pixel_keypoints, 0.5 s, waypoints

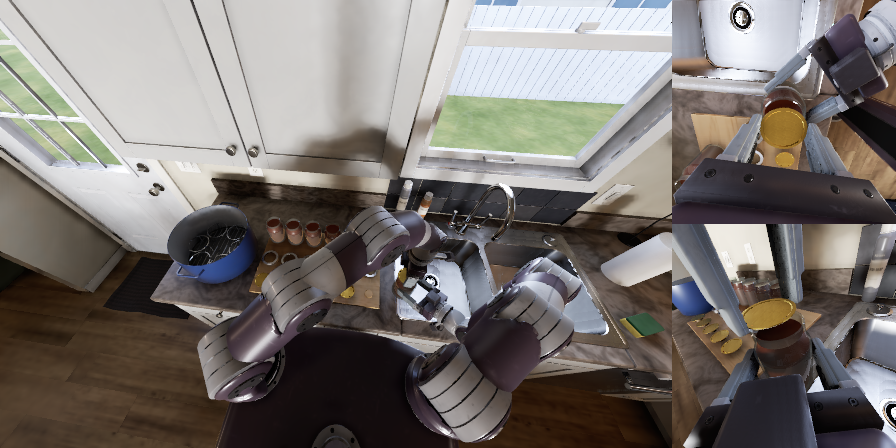R 265 225 817, -59 -44 67, 79 -48 38, 75. L 249 175 770, 0 62 79, -23 77 -60, 61. Base. Camera 895, 0 -62 -78

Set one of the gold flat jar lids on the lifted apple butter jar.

R600624499563600501578580496 L582550513571589515572563506 B500500500
